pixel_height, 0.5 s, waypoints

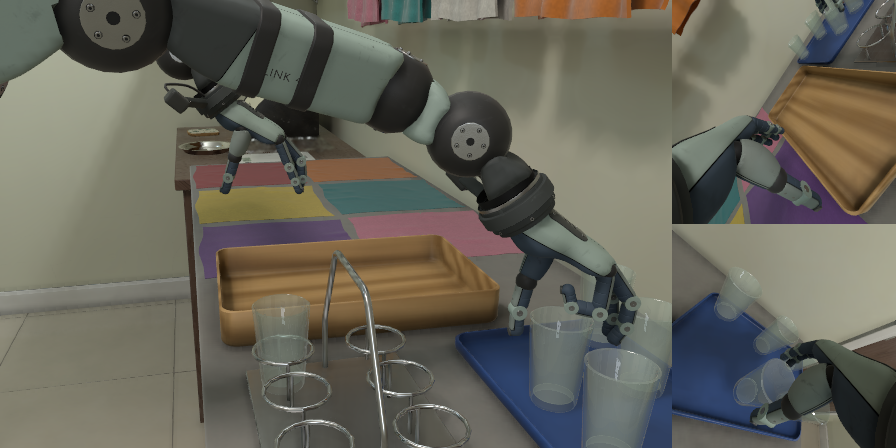R 207 260 525, 0 100 0, 99 0 -12, 71, tips 13 -3 105, 20 81 105, 5 82 105, -8 34 56. L -100 205 840, 0 100 0, -100 0 -6, 81, tips 13 10 103, 18 -89 104, 3 -89 105, -11 -90 102. Base. Camera 342, 0 29 96, 100 0 0

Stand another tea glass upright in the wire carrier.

R563326082500500500484t500508500i500491500m500491500r500500499 L262185137
